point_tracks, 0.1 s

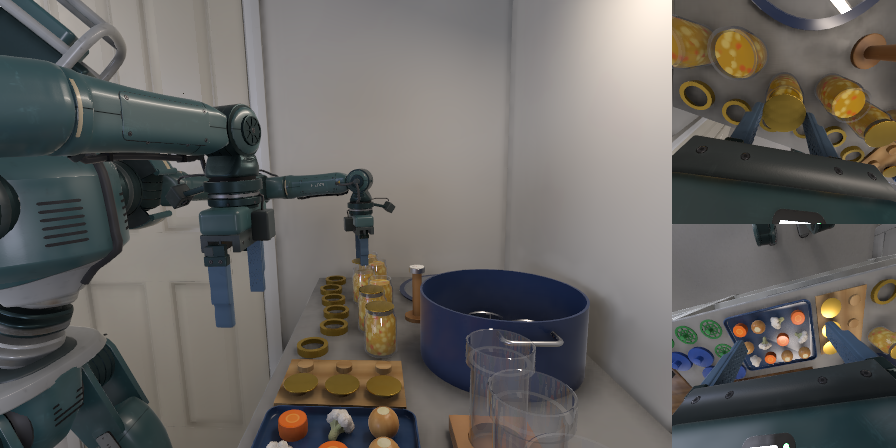R -120 95 504, 4 98 17, 11 -17 98, 110. L 71 92 1057, 4 99 16, 11 15 -98, 56. Base. Camera 392, -4 -99 -17
0: (234.2, 204.2, 0.484)
1: (222.6, 317.1, 0.440)
2: (257.6, 280.7, 0.568)
10: (359.8, 213.0, 1.038)
11: (363.7, 260.4, 1.019)
12: (358.6, 253.7, 1.094)
base: (0.000, 0.000, 0.000)

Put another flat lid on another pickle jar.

0: (234.0, 204.1, 0.484)
1: (222.4, 317.1, 0.440)
2: (257.4, 280.6, 0.567)
10: (361.3, 218.9, 1.040)
11: (365.2, 265.9, 1.026)
12: (360.6, 259.5, 1.093)
